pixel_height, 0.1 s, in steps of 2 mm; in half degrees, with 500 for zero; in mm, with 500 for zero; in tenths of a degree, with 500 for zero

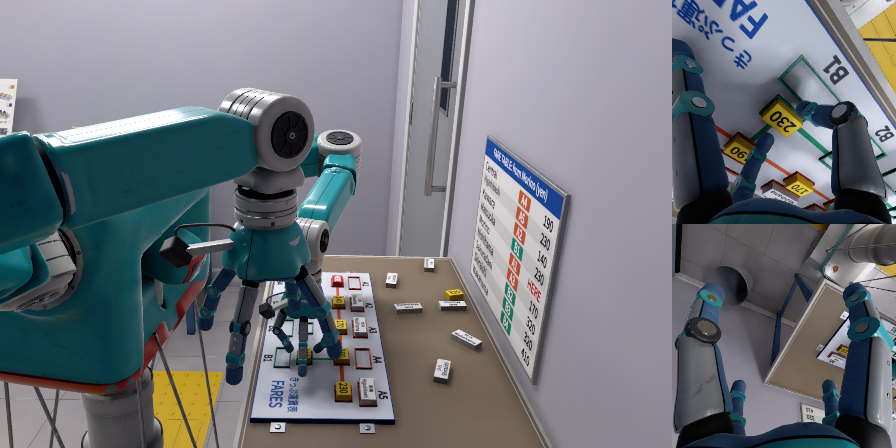R -61 317 517, 0 100 0, 32 0 95, 126, tips 0 -73 123, 72 0 123, 0 72 123, -72 0 123. L -40 579 904, 0 100 -1, -100 0 -3, 35, tips 0 24 123, 92 0 113, 0 -23 123, -96 0 108. Base. Camera 1435, 1 35 94, 100 -3 0

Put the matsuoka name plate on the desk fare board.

R267333559i500500500 L309337434500500500519t500512500i503500497m500487500r500500500 B500500500
